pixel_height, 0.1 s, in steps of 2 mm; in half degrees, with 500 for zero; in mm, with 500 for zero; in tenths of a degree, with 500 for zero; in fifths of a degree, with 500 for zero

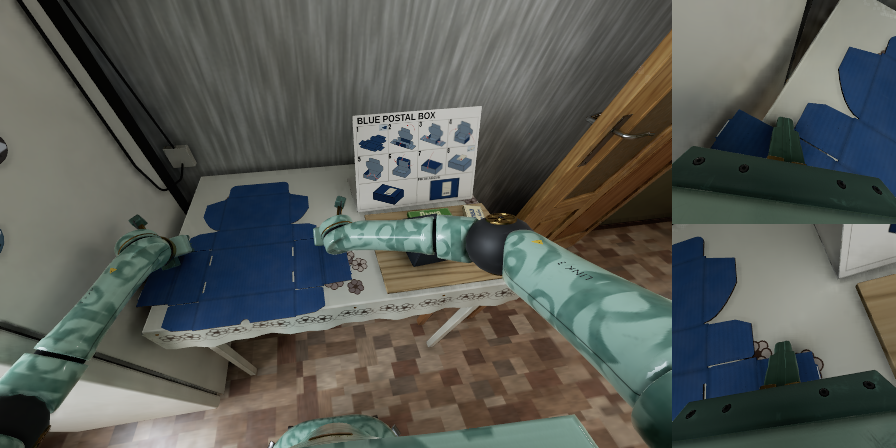R -12 569 454, -9 78 62, 99 1 14, 0. L -456 568 395, -29 78 55, 89 1 46, 0. Base. Head -6 49. Camera 1335, 0 75 66, 100 0 0

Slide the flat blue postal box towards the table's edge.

R338243382498500500501 L181260382499500499501 B500500500
